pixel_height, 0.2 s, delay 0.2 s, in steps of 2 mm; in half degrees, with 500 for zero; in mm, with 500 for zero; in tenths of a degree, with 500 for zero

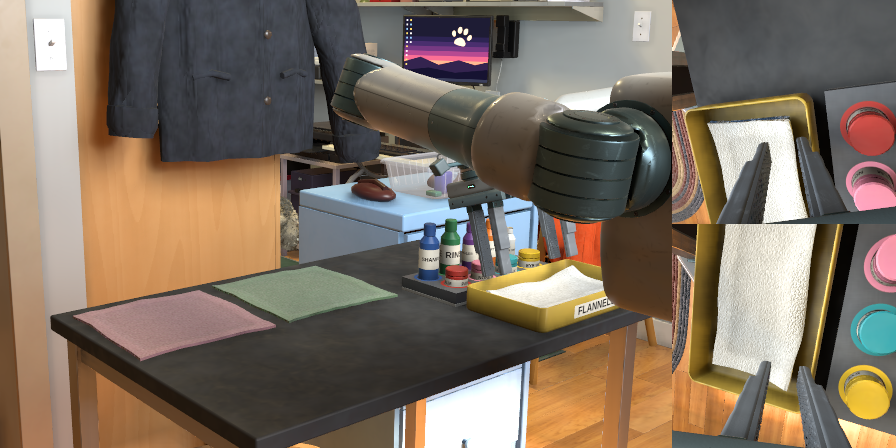R 437 440 1723, 19 95 -23, -61 30 73, 30. L 289 442 1600, 19 95 -24, -61 30 73, 30. Base. Camera 1274, 0 22 98, 100 -1 0

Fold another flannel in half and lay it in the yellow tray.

R565222446519500516516 L498237445518500516516 B500500500
